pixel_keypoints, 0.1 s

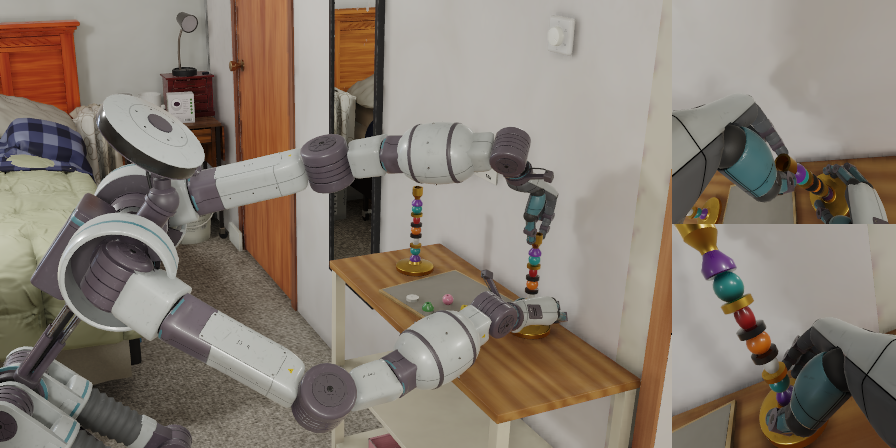R 484 225 2099, 10 25 96, 99 -9 -8, 59, tips 22 18 153, 30 98 155, 6 98 155. L 477 24 2024, -1 94 34, -67 25 -70, 11, tips 20 -36 153, 23 -80 155, 9 -55 87. Base. Camera 1787, 0 -94 -34

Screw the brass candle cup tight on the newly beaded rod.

R700626501680639501709636501t496502500i500500500m499499500 L703443500696516502700513498t498487497i505515496m500500500 B500500500
